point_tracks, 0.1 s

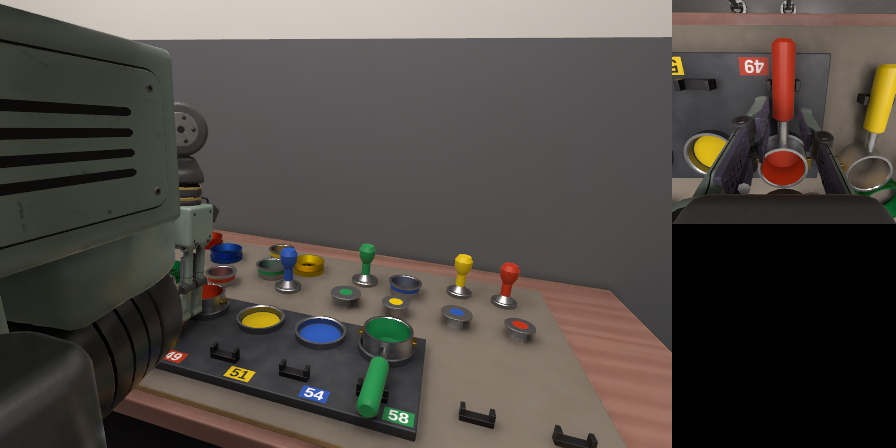R -233 115 527, -9 98 18, -96 -13 26, 31. Base. Camera 336, 6 -96 -27
0: (175.8, 221.1, 0.505)
1: (190.1, 305.2, 0.520)
2: (160.7, 298.6, 0.533)
base: (0.000, 0.000, 0.000)

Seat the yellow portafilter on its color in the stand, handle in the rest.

0: (167.4, 208.3, 0.507)
1: (183.1, 292.6, 0.522)
2: (151.7, 285.8, 0.536)
